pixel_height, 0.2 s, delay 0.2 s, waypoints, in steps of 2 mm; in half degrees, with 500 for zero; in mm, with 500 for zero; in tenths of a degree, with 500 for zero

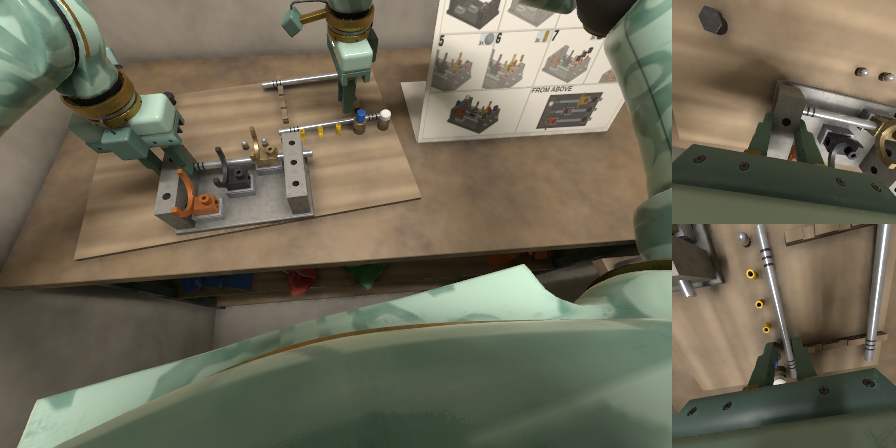R 19 342 418, 0 100 0, -23 0 97, 24. L -273 340 253, 0 100 0, 99 0 15, 30. Base. Camera 1252, 0 91 41, 100 0 0

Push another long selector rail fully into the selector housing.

R344099455501500500500 L174168456501501500490 B500500500
